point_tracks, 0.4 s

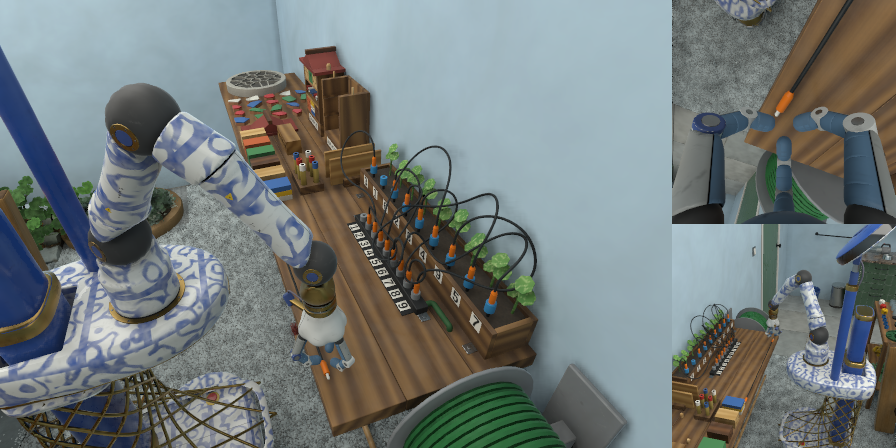R -18 270 805, 7 82 56, 95 -23 22, 23, tips 0 -20 132, 17 10 132, -17 10 133. Base. Camera 750, -3 -79 -61
0: (320.8, 316.8, 0.737)
1: (315.7, 361.6, 0.800)
2: (336.4, 355.0, 0.810)
3: (0.000, -0.020, 0.132)
4: (0.017, 0.010, 0.132)
5: (-0.017, 0.010, 0.133)
base: (0.000, 0.000, 0.000)

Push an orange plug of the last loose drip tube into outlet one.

0: (319.1, 323.4, 0.762)
1: (315.0, 365.7, 0.827)
2: (335.2, 358.8, 0.837)
3: (0.000, -0.020, 0.133)
4: (0.018, 0.010, 0.133)
